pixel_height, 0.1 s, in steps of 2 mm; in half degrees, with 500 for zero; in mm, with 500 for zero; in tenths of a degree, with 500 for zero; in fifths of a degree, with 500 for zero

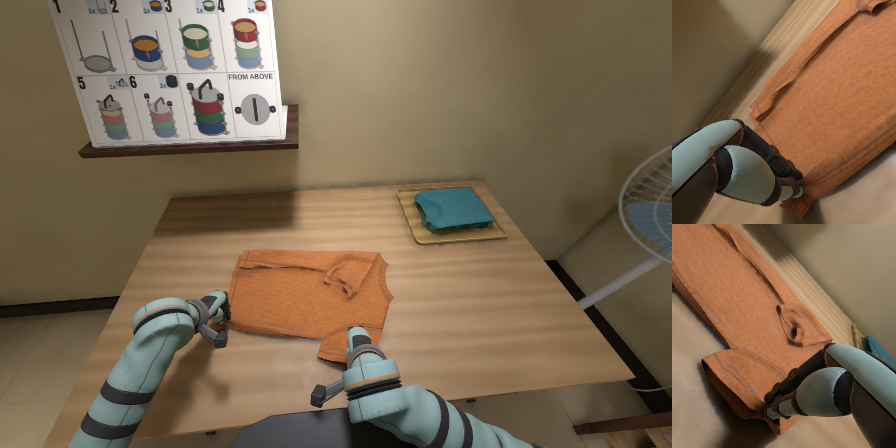R 43 572 160, 0 100 -2, 2 2 100, 0, tips 12 34 106, 19 43 106, 3 43 105. L -255 590 243, 0 100 -4, -2 -4 -100, 0, tips 12 -32 106, 18 -42 105, 3 -40 105. Base. Head -5 42. Camera 1404, 1 73 68, 100 -1 0

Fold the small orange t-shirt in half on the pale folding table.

R353349420499500500500t503518495i498491496m501495498 L225315409499500500500t501484494i499510496m501503499 B500500500
